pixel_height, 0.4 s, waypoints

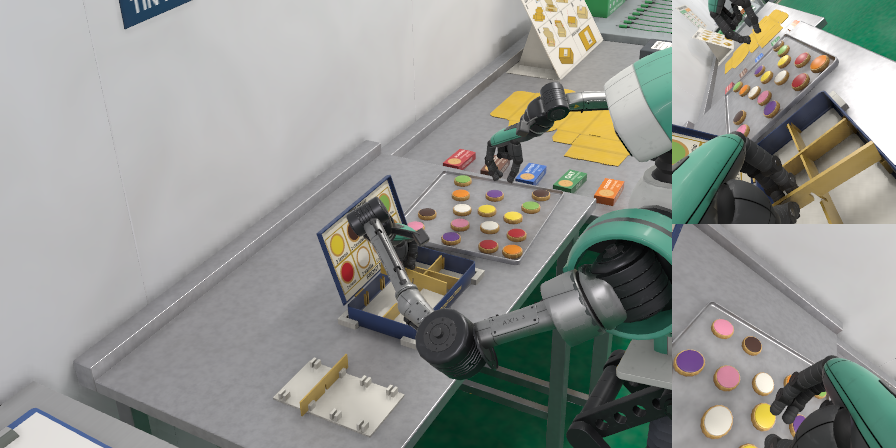R 311 958 1819, 0 100 1, -79 -1 62, 16, tips 15 31 125, 24 63 125, 6 62 125, -10 40 66, -22 39 59. L 65 1024 1554, -2 100 9, -53 6 -85, 0, tips 15 -40 124, 24 -52 125, 6 -53 125, -10 -42 56, -22 -41 51. Base. Camera 1089, -4 50 86, 100 7 0

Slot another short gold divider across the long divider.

R503174131500500500501t500499499r500500499l500500500 L401274054496500494500t502485495i498507497m500508496r500500501l500500500 B500500500
